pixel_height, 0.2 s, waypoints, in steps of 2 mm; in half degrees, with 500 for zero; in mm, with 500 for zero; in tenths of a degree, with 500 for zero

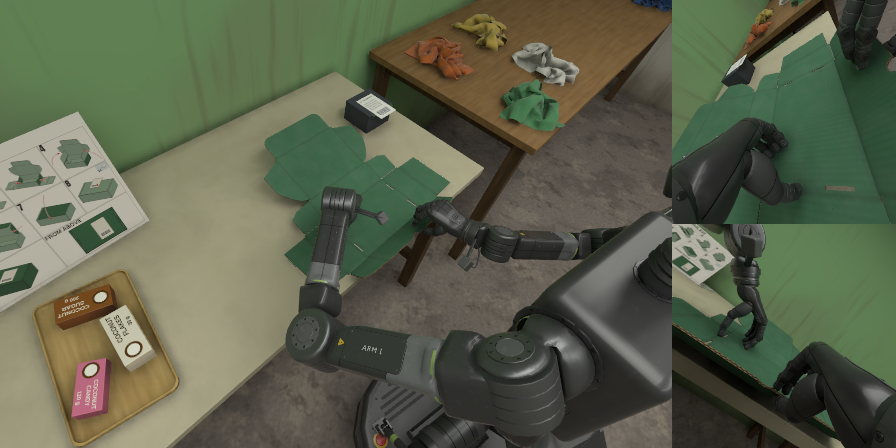R 297 816 645, -46 79 40, -59 -61 52, 5, tips 15 24 125, 21 44 123, 5 45 122, -12 45 120, -28 50 109. L 117 847 655, 0 100 1, -32 1 -95, 56, tips 15 -9 125, 21 -80 125, 4 -79 125, -13 -75 122, -28 -76 109. Base. Camera 1644, 8 79 61, 100 -10 0

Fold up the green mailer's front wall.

R414218419497495495502t500503499i500507501m500506501r500505500l500506500 L346227390498500500499t500499500i500502500m500501500r500500500l500500500 B500500500
